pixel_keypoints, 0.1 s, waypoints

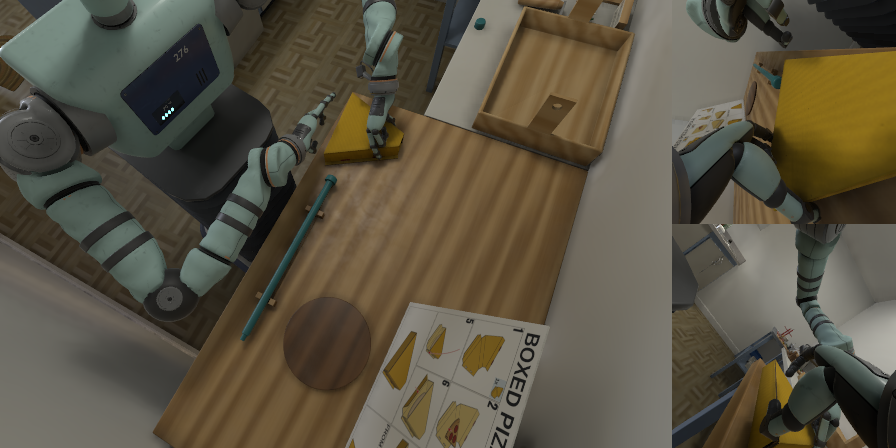R -36 -212 810, 42 -4 90, 32 -93 -20, 68, tips 14 15 90, 14 64 91, 4 129 85. L 120 -199 826, 42 48 77, 43 -85 30, 56, tips 14 9 102, 13 -83 105, 6 -36 62. Base. Camera 1548, -8 -36 -93

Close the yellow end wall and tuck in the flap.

R443345453467389459479336460t499500500i499500501m500500500 L531323510552363506543392511t503496501i503509502m500499499 B500500500
